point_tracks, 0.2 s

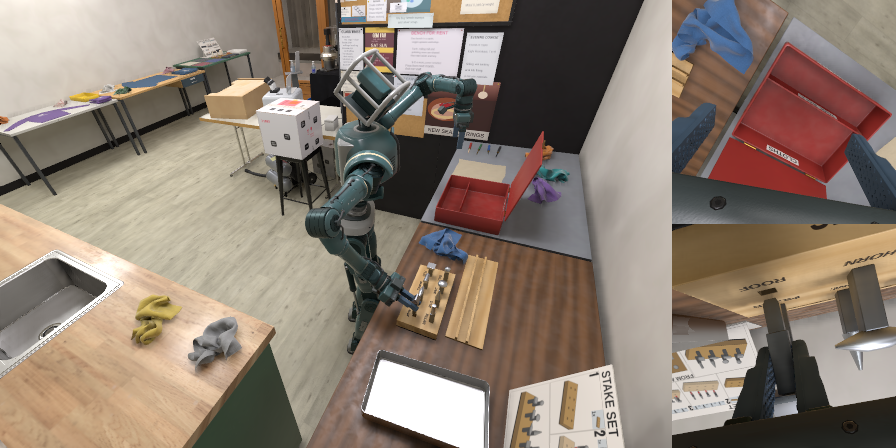R 275 279 1111, 82 56 -12, 47 -56 68, 16. L 510 -354 1355, 7 79 61, 14 -61 78, 110. Base. Camera 1005, -7 -79 -61
0: (385.4, 283.8, 1.125)
1: (413.1, 307.8, 1.099)
2: (416.3, 300.2, 1.123)
10: (461.3, 110.1, 1.282)
11: (454.2, 132.7, 1.406)
12: (458.9, 145.3, 1.304)
base: (0.000, 0.000, 0.000)

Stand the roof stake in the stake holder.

0: (385.5, 284.2, 1.126)
1: (414.0, 306.4, 1.105)
2: (415.8, 302.1, 1.118)
10: (461.4, 110.0, 1.282)
11: (454.4, 132.7, 1.405)
12: (459.0, 145.3, 1.304)
